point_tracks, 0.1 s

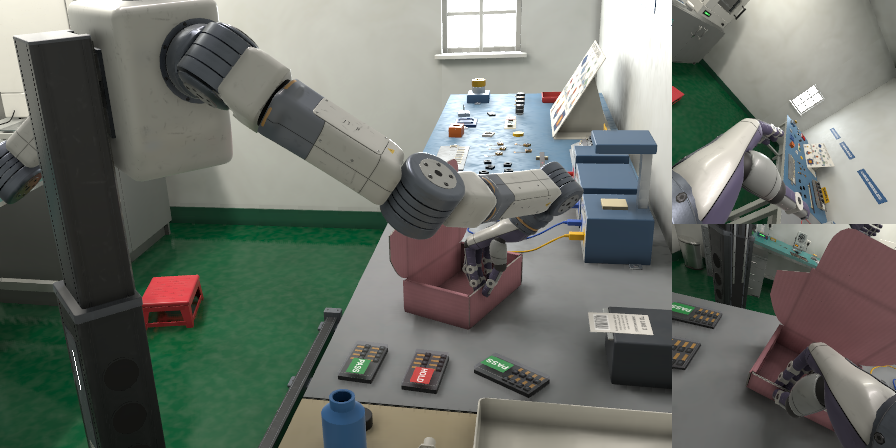R 261 115 1348, -10 98 15, -80 -17 58, 0, tips 15 36 124, 20 49 125, 4 50 124, -13 50 122, -28 49 109. L -335 -353 1812, 97 -14 20, 23 25 -94, 96, tips 15 12 123, 21 -106 124, 4 -106 125, -13 -107 122, -28 -104 102. Base. Camera 657, -6 -93 -35
0: (488.1, 221.5, 1.330)
1: (484.6, 288.2, 1.342)
2: (474.5, 285.8, 1.354)
3: (0.015, 0.036, 0.124)
4: (0.020, 0.049, 0.125)
5: (0.004, 0.050, 0.124)
6: (-0.013, 0.050, 0.122)
7: (-0.028, 0.049, 0.109)
10: (146.5, 82.5, 1.788)
11: (198.4, 78.9, 1.758)
12: (195.6, 75.7, 1.867)
13: (0.015, 0.012, 0.123)
14: (0.021, -0.106, 0.124)
15: (0.004, -0.106, 0.125)
16: (-0.013, -0.107, 0.122)
17: (-0.028, -0.104, 0.102)
base: (0.000, 0.000, 0.000)

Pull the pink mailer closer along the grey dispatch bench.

0: (480.9, 221.7, 1.331)
1: (474.6, 288.0, 1.346)
2: (465.6, 285.0, 1.360)
3: (0.016, 0.047, 0.120)
4: (0.020, 0.042, 0.122)
5: (0.004, 0.050, 0.123)
6: (-0.012, 0.048, 0.121)
7: (-0.027, 0.048, 0.109)
10: (146.4, 82.5, 1.788)
11: (198.3, 78.9, 1.758)
12: (195.5, 75.7, 1.867)
